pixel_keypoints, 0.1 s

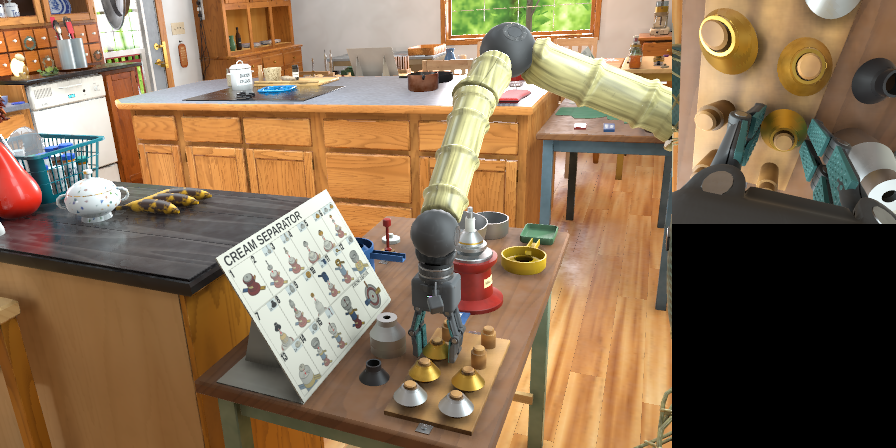R 194 233 1182, 7 94 34, -90 -9 44, 54. Base. Camera 668, -7 -94 -34

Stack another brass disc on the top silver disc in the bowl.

R598585496616675497582666495 B500500500
